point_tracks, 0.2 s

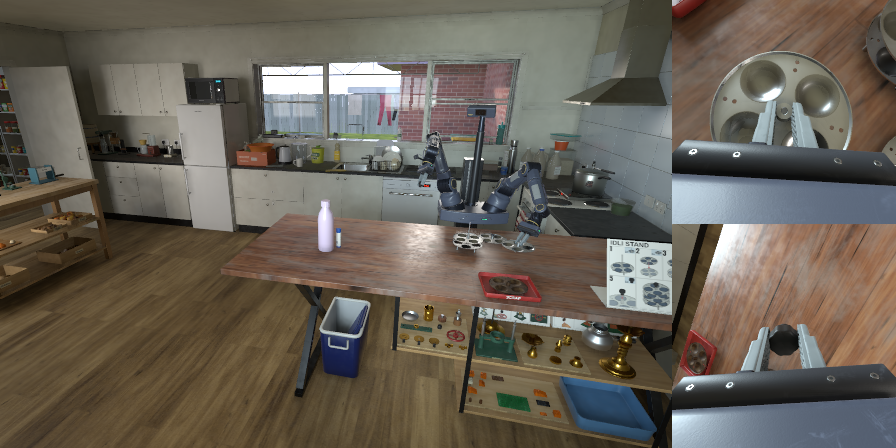R 516 -245 2230, -35 92 -19, -31 7 95, 30. L 1024 106 2054, -59 81 -3, -46 -31 83, 17. Base. Camera 894, 0 -94 -34
0: (426.1, 165.0, 2.252)
1: (422.2, 181.9, 2.206)
2: (417.9, 183.3, 2.254)
10: (530.5, 224.5, 2.057)
11: (515.3, 240.8, 2.070)
12: (521.1, 243.1, 2.039)
base: (0.000, 0.000, 0.000)

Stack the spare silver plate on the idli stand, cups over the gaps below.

0: (426.1, 165.0, 2.253)
1: (420.9, 182.3, 2.221)
2: (419.2, 182.9, 2.240)
10: (529.7, 220.7, 2.053)
11: (515.8, 237.4, 2.058)
12: (519.0, 238.7, 2.041)
